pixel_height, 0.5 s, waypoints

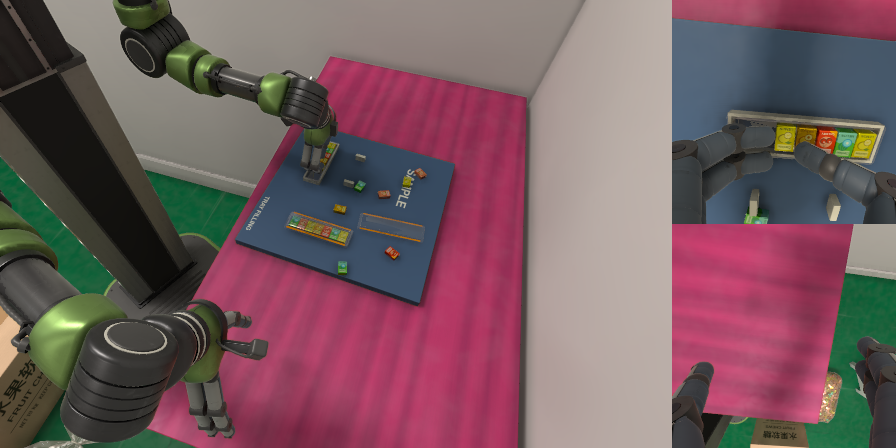R -124 567 142, 16 99 -4, -8 -3 -100, 126, tips 0 -75 146, 12 74 147, -12 74 147. L -15 677 657, 0 100 0, 35 0 94, 16, tips 0 17 129, 12 -16 131, -12 -16 131. Base. Camera 716, 3 82 58, 100 -4 0

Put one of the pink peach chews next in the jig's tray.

R231370149 L352165076481472461504t500502500i500498500m500498500 B500500500
